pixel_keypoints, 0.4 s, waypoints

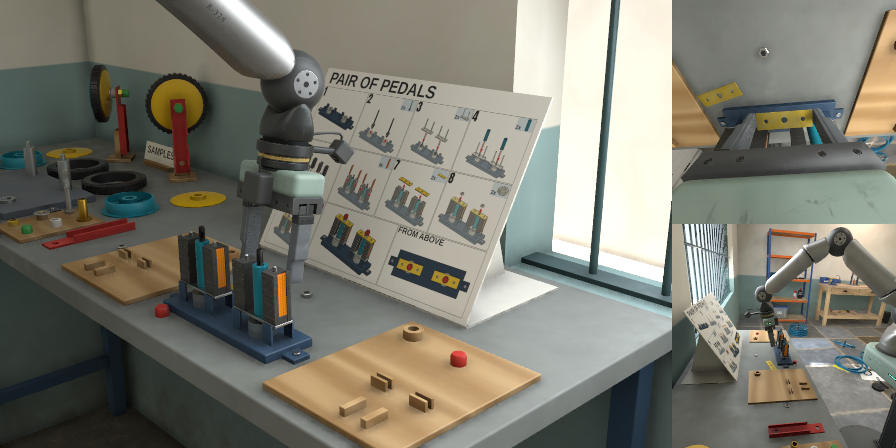R -81 49 1049, -13 98 17, 67 22 -71, 81. Camera 1196, -1 -95 -30

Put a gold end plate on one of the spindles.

R415337419406473443452497446
